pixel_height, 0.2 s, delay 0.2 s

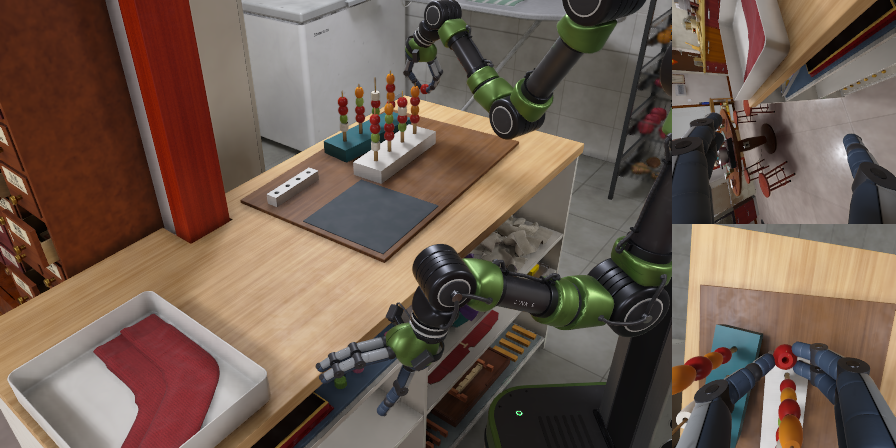R 215 690 1721, 12 98 17, 88 -2 -47, 18, tips 0 -18 145, 12 17 146, -12 17 146. L -13 759 659, -78 60 -20, 58 80 15, 126, tips 0 75 145, 12 -74 147, -12 -74 147. Base. Camera 861, -3 56 83, 100 6 0

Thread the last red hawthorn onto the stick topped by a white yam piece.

R392068229500500500485t500507498i500493498m500494498 L356389102500500500500 B500500500
